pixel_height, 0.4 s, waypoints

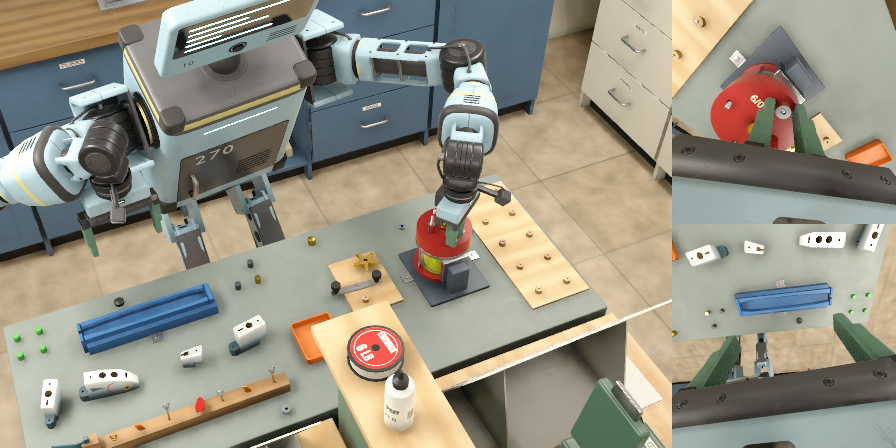R -404 1136 1100, -1 100 -1, -87 -1 -50, 110. L 217 1288 1238, 0 100 1, -51 1 -86, 23. Base. Camera 1424, -1 71 70, 100 2 0

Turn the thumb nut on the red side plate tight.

R125236288 L454235135499398499500 B500500500
